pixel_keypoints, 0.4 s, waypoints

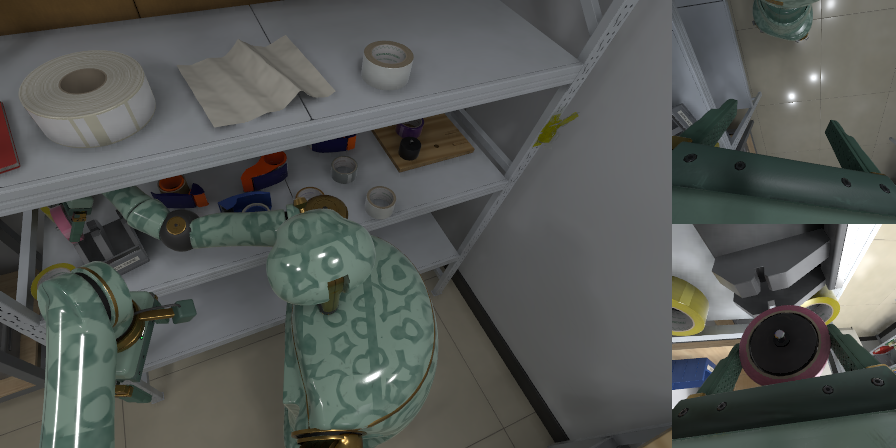R -669 -3 929, -48 74 48, 61 67 -43, 98. L -288 206 582, -5 57 82, 4 82 -57, 110. Base. Camera 952, 6 -58 -82

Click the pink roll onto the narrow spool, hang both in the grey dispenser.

R251450547237483539250525548 L284655500 B500500500
